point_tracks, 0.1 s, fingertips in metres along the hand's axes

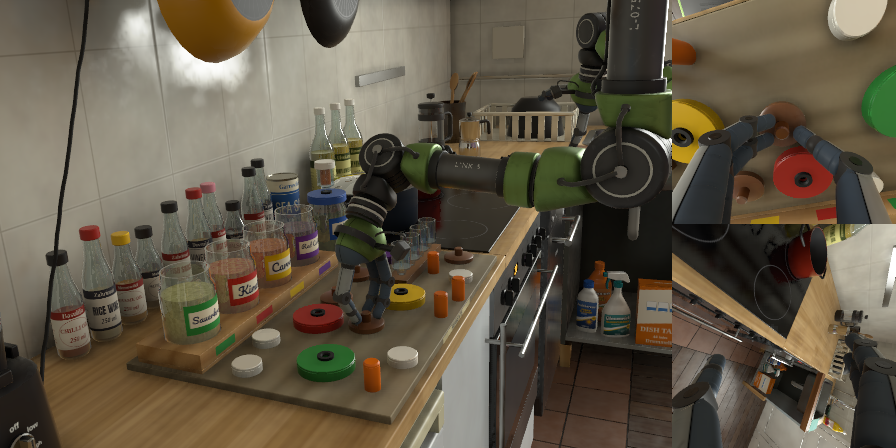R 515 -236 1507, -20 44 88, -26 -89 38, 126, tips 0 -75 146, 12 74 147, -12 74 147. L 44 138 1031, 6 96 28, -70 24 -68, 20, tips 0 19 145, 12 -18 147, -12 -18 147. Base. Camera 460, -6 -96 -28
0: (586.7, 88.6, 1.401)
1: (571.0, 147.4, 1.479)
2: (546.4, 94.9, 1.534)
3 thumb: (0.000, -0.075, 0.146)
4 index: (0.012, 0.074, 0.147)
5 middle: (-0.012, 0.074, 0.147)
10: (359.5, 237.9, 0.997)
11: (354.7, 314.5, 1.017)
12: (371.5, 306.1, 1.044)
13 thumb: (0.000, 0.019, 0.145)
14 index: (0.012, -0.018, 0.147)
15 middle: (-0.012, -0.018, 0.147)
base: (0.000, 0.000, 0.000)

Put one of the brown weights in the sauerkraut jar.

0: (586.5, 88.6, 1.401)
1: (570.9, 147.4, 1.479)
2: (546.3, 94.9, 1.534)
10: (359.4, 238.4, 0.997)
11: (356.5, 314.0, 1.021)
12: (369.4, 307.6, 1.041)
13 thumb: (0.000, 0.015, 0.145)
14 index: (0.012, -0.013, 0.147)
15 middle: (-0.012, -0.013, 0.147)
